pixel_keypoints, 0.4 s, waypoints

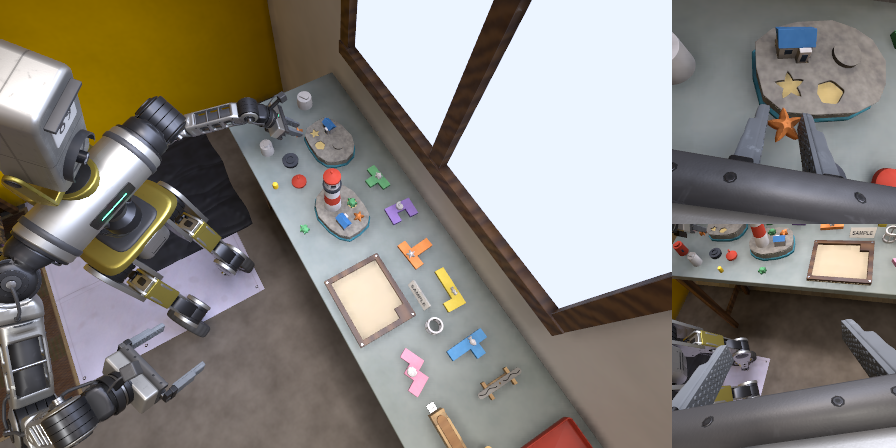R -322 254 775, 46 -27 84, 78 58 -24, 110. L -135 -329 1325, 65 9 76, 30 88 -36, 30. Base. Camera 1175, 0 -38 -92

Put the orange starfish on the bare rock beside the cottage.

R288740500 L437341502465364503463350500 B500500500
